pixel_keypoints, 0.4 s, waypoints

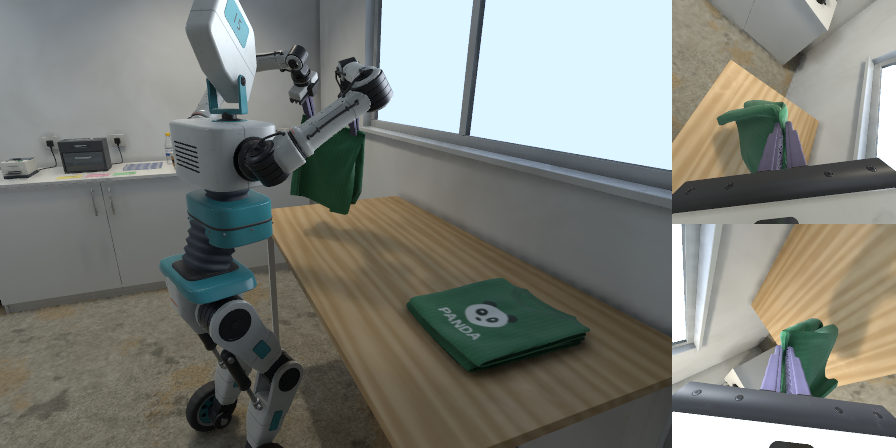R 69 -346 1409, 11 53 84, -47 77 -43, 8. L -96 -411 1471, 12 53 84, 47 -78 42, 7. Base. Camera 1338, 0 -94 -34

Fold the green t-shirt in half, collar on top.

R511322535512355533511360536 L461308516467343515466347518 B500500500
